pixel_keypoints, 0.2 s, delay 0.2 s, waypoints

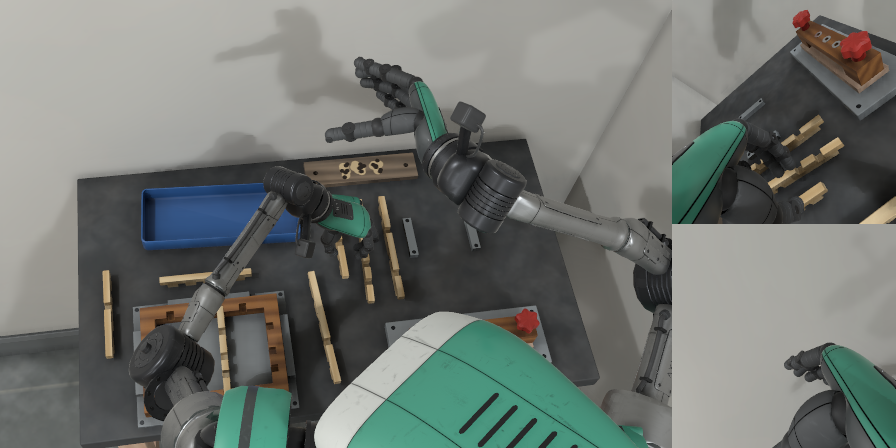R 17 -150 1069, -94 -15 31, 31 -78 55, 96, tips 15 -12 123, 21 106 124, 4 106 125, -13 107 122, -28 104 102. L 18 47 1556, -6 51 86, -99 5 -10, 27, tips 15 -25 125, 24 -68 125, 7 -68 125, -10 -40 65, -21 -39 59. Base. Camera 1459, 6 -49 -87

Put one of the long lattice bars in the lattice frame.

R609332499498367499527266500t500500500 L537481532516531531545530531t500500499i500500500m500499500r500500500l500499500 B500501500
